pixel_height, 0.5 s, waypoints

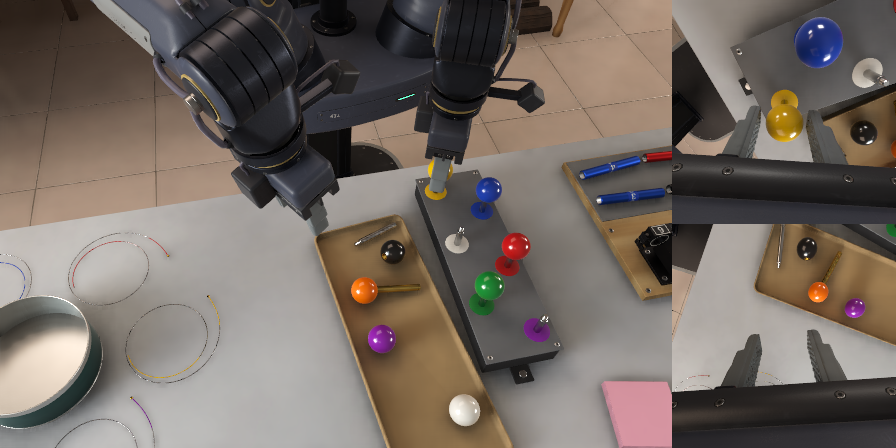R -39 484 385, 16 97 16, 68 1 -73, 45. L 146 583 534, 0 100 0, -26 0 -97, 45. Camera 664, 0 80 60, 100 0 0

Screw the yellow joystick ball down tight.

R300208180500501500500 L439169082500398500460
